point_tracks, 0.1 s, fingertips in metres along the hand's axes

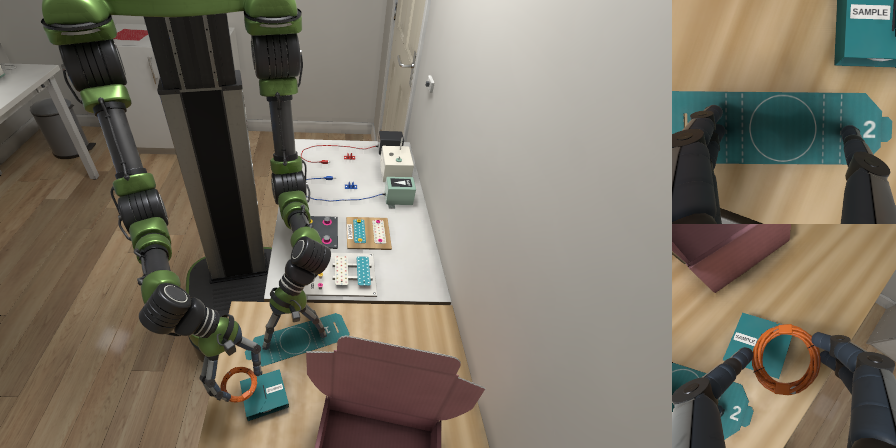R -209 342 861, 31 92 24, -75 39 -54, 69, tips 0 -43 145, 12 38 146, -12 47 146. L -108 292 1023, 9 91 41, -96 19 -21, 126, tips 0 75 146, 12 -74 147, -12 -74 147. Base. Camera 1692, 3 -73 -68
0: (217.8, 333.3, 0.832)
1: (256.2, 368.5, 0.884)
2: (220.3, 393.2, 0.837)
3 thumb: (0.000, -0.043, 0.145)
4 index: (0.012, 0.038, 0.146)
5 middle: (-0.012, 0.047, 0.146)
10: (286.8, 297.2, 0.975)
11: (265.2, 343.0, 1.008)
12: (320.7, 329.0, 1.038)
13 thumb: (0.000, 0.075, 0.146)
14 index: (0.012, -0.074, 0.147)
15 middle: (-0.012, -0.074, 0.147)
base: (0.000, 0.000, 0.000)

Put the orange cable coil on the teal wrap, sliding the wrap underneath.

0: (217.7, 333.4, 0.832)
1: (253.2, 370.6, 0.880)
2: (223.4, 391.1, 0.841)
3 thumb: (0.000, -0.041, 0.145)
4 index: (0.012, 0.038, 0.147)
5 middle: (-0.012, 0.042, 0.146)
10: (275.5, 299.4, 0.967)
11: (254.3, 345.7, 1.000)
12: (310.3, 330.8, 1.032)
13 thumb: (0.000, 0.075, 0.145)
15 middle: (-0.012, -0.071, 0.148)
